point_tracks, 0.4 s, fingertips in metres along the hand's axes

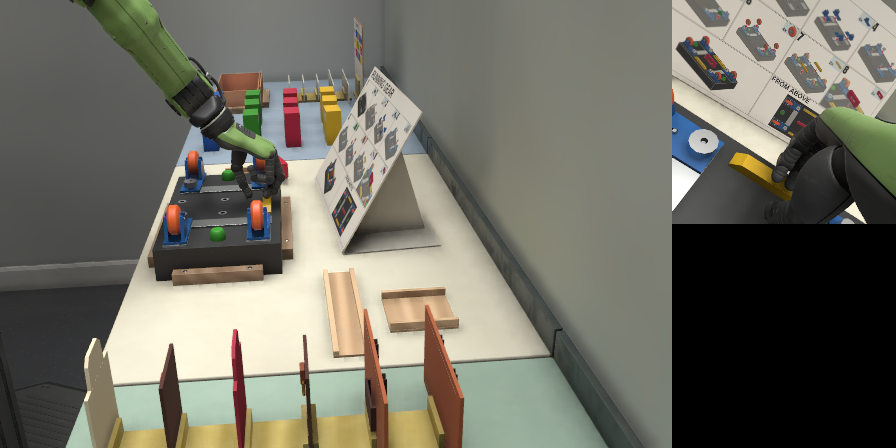R -145 -62 1379, 4 91 40, 100 -6 5, 18, tips 15 29 124, 23 61 124, 6 62 124, -10 40 66. Base. Camera 566, -3 -92 -39
0: (252.1, 127.8, 1.330)
1: (247.2, 190.4, 1.378)
2: (267.5, 189.2, 1.380)
3 thumb: (0.015, 0.029, 0.124)
4 index: (0.023, 0.061, 0.124)
5 middle: (0.006, 0.062, 0.124)
6 ring: (-0.010, 0.040, 0.066)
base: (0.000, 0.000, 0.000)

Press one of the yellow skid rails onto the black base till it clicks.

0: (254.6, 107.0, 1.327)
1: (248.6, 170.3, 1.377)
2: (272.9, 168.8, 1.378)
3 thumb: (0.016, 0.029, 0.124)
4 index: (0.025, 0.069, 0.127)
5 middle: (0.007, 0.070, 0.127)
base: (0.000, 0.000, 0.001)
